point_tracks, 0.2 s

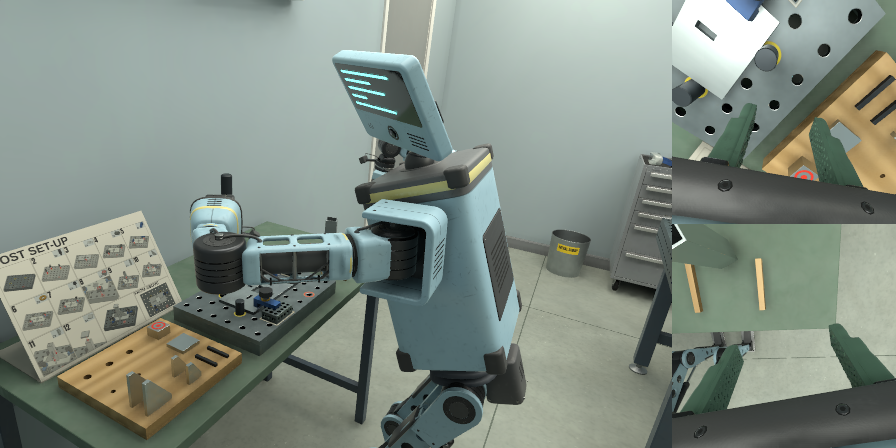R 143 -81 1693, -19 90 39, 31 -32 90, 81. L -298 156 1231, -6 93 35, -2 35 -93, 51. Base. Camera 719, 6 -93 -35
0: (382.3, 169.0, 1.647)
1: (371.1, 204.5, 1.648)
2: (377.8, 196.8, 1.738)
10: (220.2, 240.4, 1.189)
11: (218.1, 289.0, 1.199)
12: (224.7, 276.3, 1.264)
base: (0.000, 0.000, 0.000)

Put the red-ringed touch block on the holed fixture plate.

0: (382.2, 169.0, 1.647)
1: (371.1, 204.5, 1.648)
2: (377.7, 196.8, 1.738)
10: (201.3, 244.6, 1.173)
11: (202.7, 294.0, 1.183)
12: (203.0, 280.6, 1.247)
